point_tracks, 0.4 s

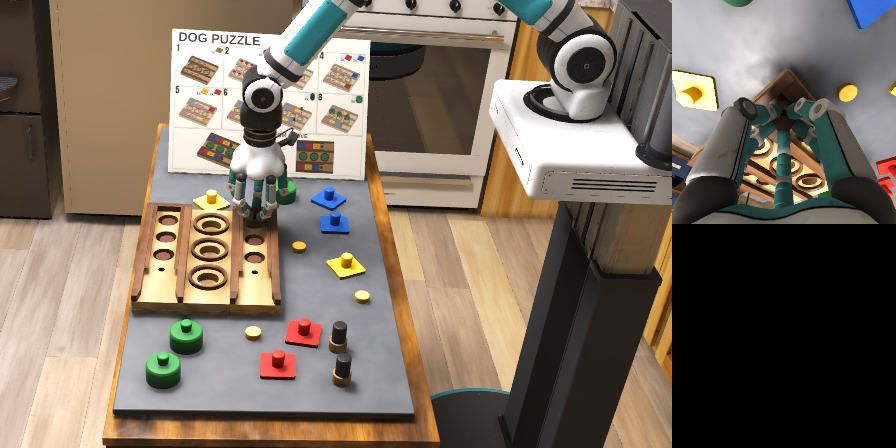R -153 -28 1787, -9 84 54, -2 54 -84, 21, tips 0 -19 146, 18 -6 146, 11 15 146, -11 14 147, -18 -6 147. Base. Camera 1033, 9 -84 -54
0: (257.8, 153.1, 1.722)
1: (255.7, 202.6, 1.804)
2: (253.7, 213.9, 1.770)
3: (0.000, -0.019, 0.146)
4: (0.018, -0.006, 0.146)
5: (0.011, 0.015, 0.146)
6: (-0.011, 0.014, 0.147)
7: (-0.018, -0.006, 0.147)
base: (0.000, 0.000, 0.000)

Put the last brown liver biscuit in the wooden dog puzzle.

0: (257.2, 154.3, 1.722)
1: (255.2, 203.4, 1.805)
2: (253.1, 215.3, 1.769)
3: (0.000, -0.021, 0.146)
4: (0.019, -0.006, 0.146)
5: (0.011, 0.016, 0.147)
6: (-0.011, 0.016, 0.147)
7: (-0.019, -0.006, 0.147)
